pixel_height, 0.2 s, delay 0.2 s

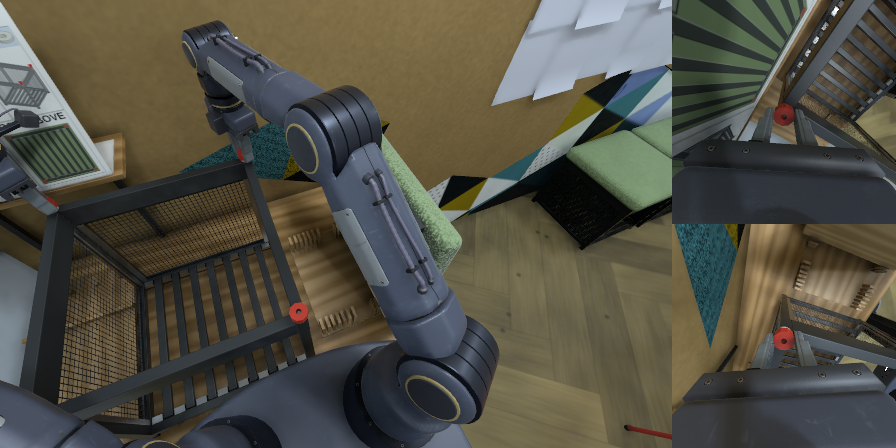R -207 474 531, 0 100 0, 70 0 -72, 29. L -573 472 382, -1 100 4, 77 4 -64, 29. Base. Camera 881, 0 82 58, 100 0 0

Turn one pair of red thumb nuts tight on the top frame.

R243150408500603499494 L042201410500600505494 B500500500
